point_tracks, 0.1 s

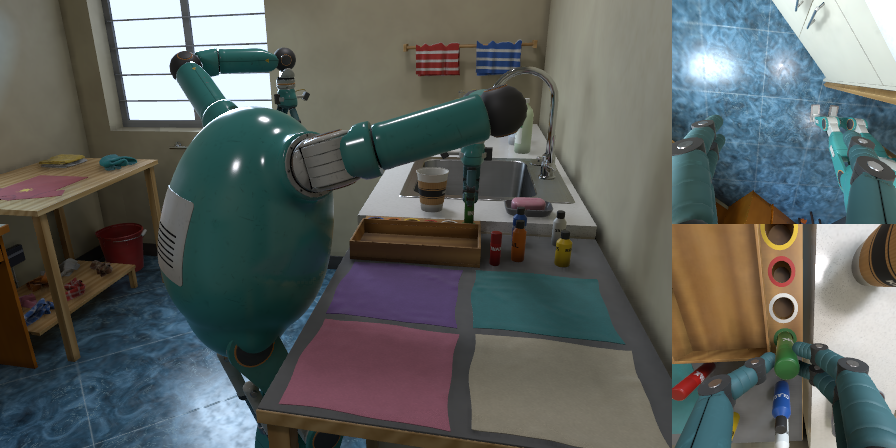R 341 -64 1342, 3 94 35, 24 -35 91, 16, tips 0 -16 145, 12 17 146, -12 16 146. L -152 -292 1725, 4 94 35, 54 27 -80, 126, tips 0 75 145, 12 -74 147, -12 -74 147. Base. Camera 524, -4 -94 -35
0: (471.9, 151.3, 1.300)
1: (469.1, 199.9, 1.326)
2: (469.3, 195.6, 1.358)
3: (0.000, -0.016, 0.145)
4: (0.012, 0.017, 0.146)
5: (-0.012, 0.016, 0.146)
10: (285.9, 96.0, 1.683)
11: (299.3, 136.7, 1.666)
12: (278.3, 130.5, 1.783)
13: (0.000, 0.075, 0.145)
14: (0.012, -0.074, 0.147)
15: (-0.012, -0.074, 0.147)
base: (0.000, 0.000, 0.000)

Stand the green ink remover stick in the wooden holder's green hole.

0: (471.6, 154.5, 1.303)
1: (468.9, 202.0, 1.335)
2: (469.0, 199.5, 1.354)
3: (0.000, -0.010, 0.143)
4: (0.012, 0.012, 0.145)
5: (-0.012, 0.012, 0.144)
10: (285.9, 96.1, 1.683)
11: (299.3, 136.8, 1.666)
12: (278.3, 130.6, 1.783)
